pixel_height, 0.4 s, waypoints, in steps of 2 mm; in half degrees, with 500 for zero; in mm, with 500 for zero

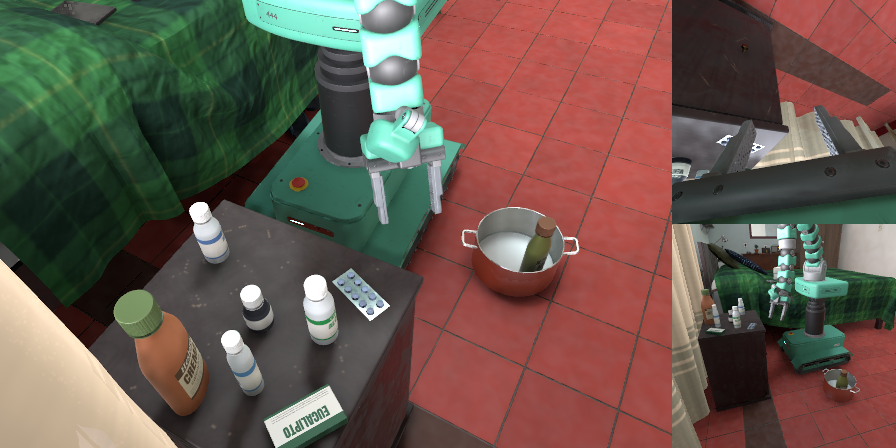R 65 584 522, 9 88 -46, 98 -1 18, 70. Camera 1140, -6 76 65, 100 8 0

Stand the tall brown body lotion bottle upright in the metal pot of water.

R333217317499523501500
